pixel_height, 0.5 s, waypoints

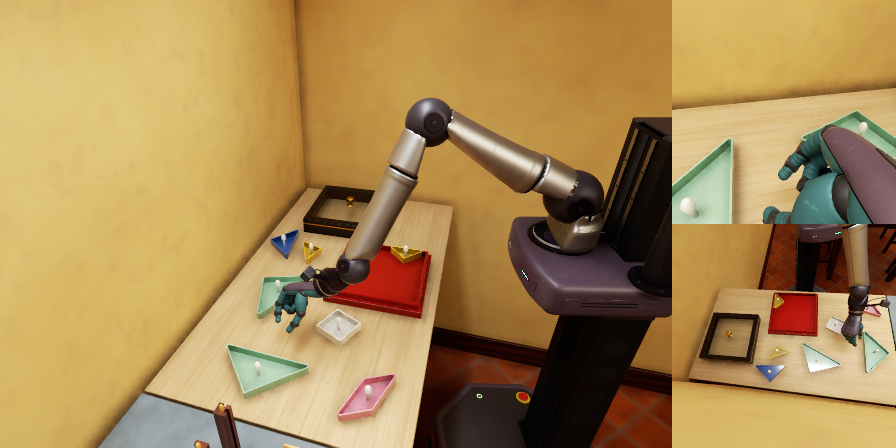R -140 754 773, -40 84 -36, -67 0 74, 17, tips 15 24 124, 15 69 125, 6 43 74, -10 40 66, -22 39 60. Base. Camera 834, -1 52 85, 100 2 0

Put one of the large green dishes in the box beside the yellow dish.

R284321080500500500499t500498500i500500500m499501500r500500500l500500500 B535578499
